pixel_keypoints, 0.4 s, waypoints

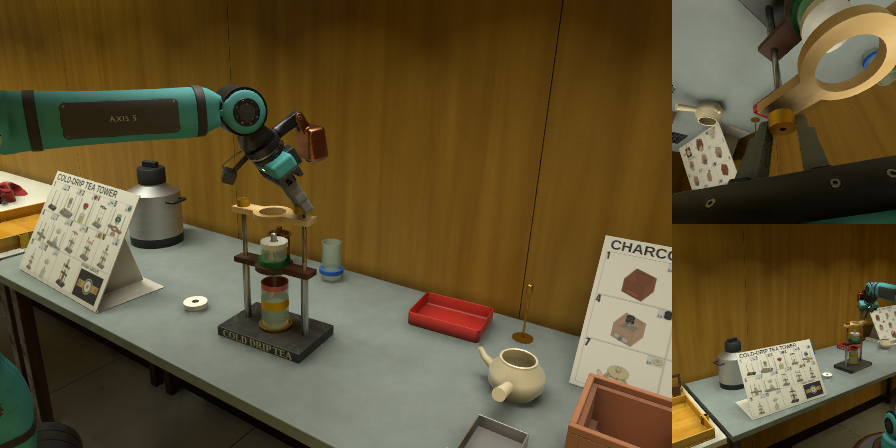R -67 -39 1031, 47 73 50, -47 -27 84, 26. Base. Camera 610, 1 -95 -32

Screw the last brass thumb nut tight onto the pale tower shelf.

R434399505468473516464468495 B500500500
